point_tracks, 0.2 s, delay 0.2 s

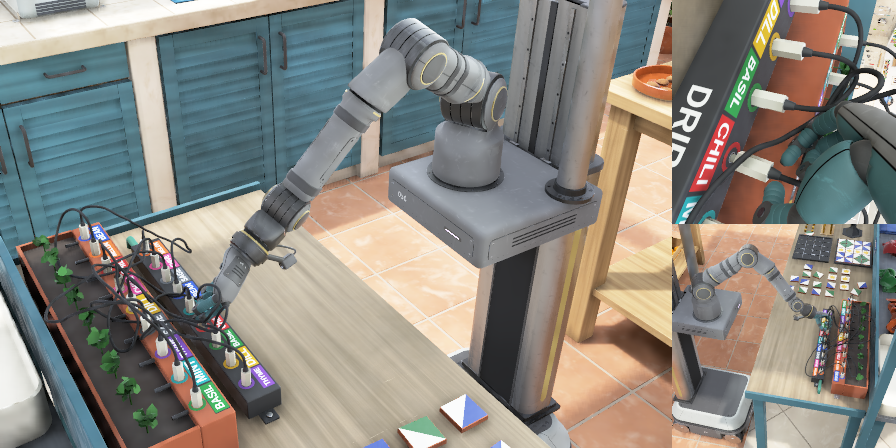R -222 137 1204, -75 52 41, -8 55 -83, 9, tips 14 24 90, 15 54 92, 5 36 62. Base. Camera 841, 0 -84 -54
0: (248.6, 272.2, 1.155)
1: (197.3, 303.5, 1.216)
2: (193.1, 315.1, 1.192)
3: (0.014, 0.024, 0.090)
4: (0.015, 0.054, 0.092)
5: (0.005, 0.036, 0.062)
base: (0.000, 0.000, 0.000)

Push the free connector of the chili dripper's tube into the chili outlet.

0: (247.5, 272.8, 1.156)
1: (195.9, 305.2, 1.215)
2: (192.6, 314.3, 1.196)
3: (0.015, 0.028, 0.090)
4: (0.016, 0.049, 0.092)
